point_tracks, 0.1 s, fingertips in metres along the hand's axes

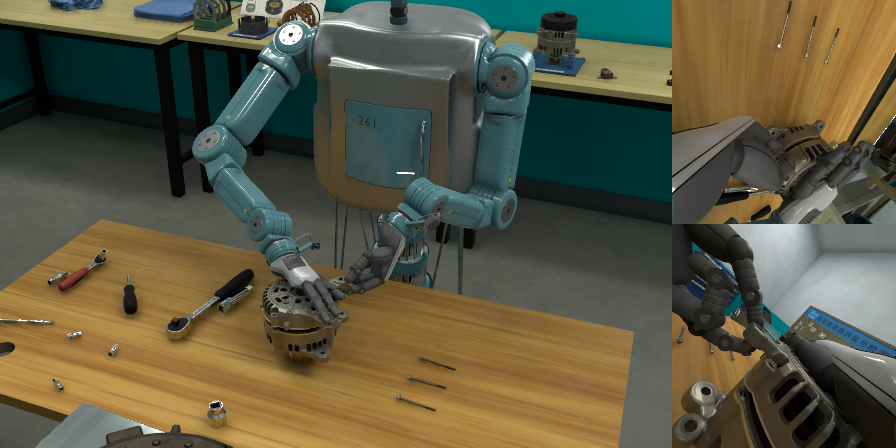R -38 185 1456, 23 97 1, 33 -6 -94, 30, tips 55 104 74, 27 144 97, 4 153 102. L 17 97 1490, -86 23 -46, 1 -89 -46, 0, tips 25 -52 116, 14 -76 126, 6 -45 62. Base. Camera 958, -1 -87 -48
0: (299.7, 260.1, 1.454)
1: (310.6, 322.7, 1.479)
2: (318.7, 324.3, 1.433)
3 thumb: (0.055, 0.104, 0.074)
4 index: (0.027, 0.144, 0.097)
5 middle: (0.004, 0.153, 0.102)
10: (396.4, 258.3, 1.546)
11: (344.3, 269.8, 1.486)
12: (344.1, 278.9, 1.495)
13 thumb: (0.025, -0.052, 0.116)
14 index: (0.014, -0.076, 0.126)
15 middle: (0.006, -0.045, 0.062)
base: (0.000, 0.000, 0.000)

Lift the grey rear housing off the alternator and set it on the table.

0: (297.0, 269.9, 1.465)
1: (308.7, 331.8, 1.490)
2: (316.4, 333.5, 1.443)
3 thumb: (0.057, 0.104, 0.074)
10: (395.1, 258.4, 1.542)
11: (342.7, 270.4, 1.482)
12: (342.7, 279.6, 1.491)
13 thumb: (0.022, -0.075, 0.102)
14 index: (0.028, -0.014, 0.091)
15 middle: (0.006, -0.045, 0.063)
base: (0.000, 0.000, -0.001)
